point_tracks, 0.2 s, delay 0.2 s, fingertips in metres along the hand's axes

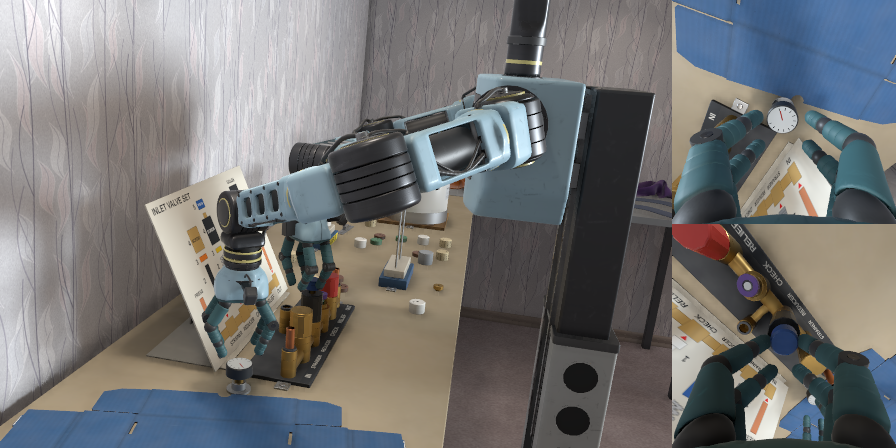R -58 104 1203, -7 97 25, 60 24 -76, 25, tips 19 -20 131, 19 21 131, -19 17 130, -19 -15 130. L -157 193 1051, -7 96 25, -96 1 -30, 42, tips 19 29 131, 19 -29 131, -19 -29 131, -19 29 131. Base. Camera 1348, 7 -96 -25
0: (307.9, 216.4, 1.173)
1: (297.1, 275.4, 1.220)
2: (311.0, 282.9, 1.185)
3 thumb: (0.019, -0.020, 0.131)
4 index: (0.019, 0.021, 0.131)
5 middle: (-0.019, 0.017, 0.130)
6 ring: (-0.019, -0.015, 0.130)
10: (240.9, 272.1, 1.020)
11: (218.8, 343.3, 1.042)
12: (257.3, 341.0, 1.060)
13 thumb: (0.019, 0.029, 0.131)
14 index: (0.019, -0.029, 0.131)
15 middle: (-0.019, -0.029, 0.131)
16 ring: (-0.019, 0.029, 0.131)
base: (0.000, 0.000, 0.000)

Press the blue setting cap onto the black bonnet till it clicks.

0: (308.0, 220.4, 1.175)
1: (299.5, 280.4, 1.216)
2: (308.7, 285.4, 1.193)
3 thumb: (0.019, -0.014, 0.129)
4 index: (0.019, 0.010, 0.128)
5 middle: (-0.019, 0.012, 0.128)
6 ring: (-0.019, -0.009, 0.127)
10: (240.9, 272.0, 1.020)
11: (218.8, 343.3, 1.041)
12: (257.3, 340.9, 1.060)
14 index: (0.019, -0.030, 0.131)
15 middle: (-0.019, -0.030, 0.131)
